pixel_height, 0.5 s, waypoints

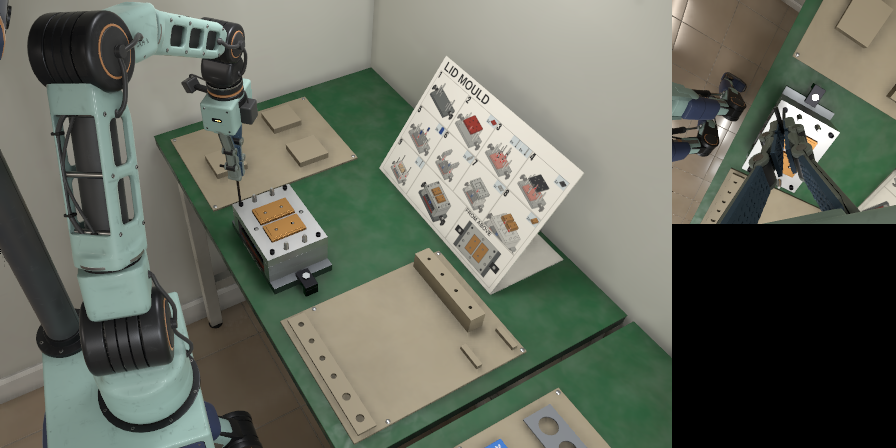R -184 879 964, 0 100 -2, 27 1 96, 4. Base. Camera 1059, 1 73 68, 100 -1 0

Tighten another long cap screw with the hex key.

R236169181499369501496
